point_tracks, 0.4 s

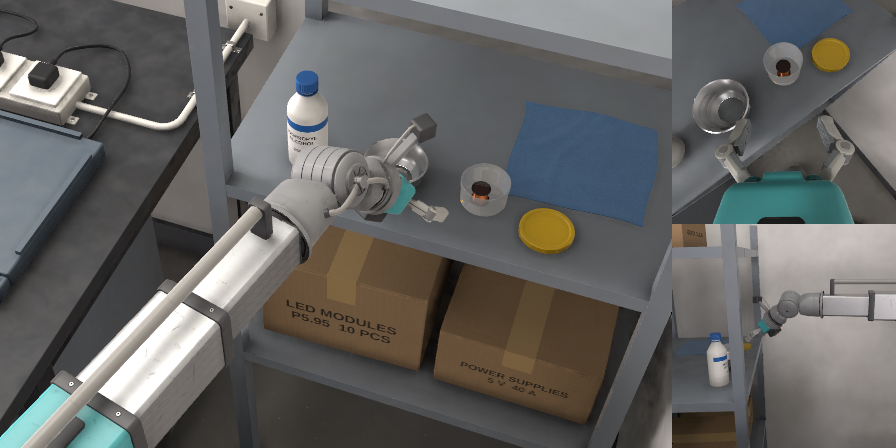R 111 -37 1301, 60 8 79, 59 62 -52, 70. Camera 1045, 1 -65 -76
0: (367.9, 183.3, 1.206)
1: (400.2, 173.3, 1.324)
2: (444.8, 215.7, 1.278)

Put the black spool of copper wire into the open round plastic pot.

done
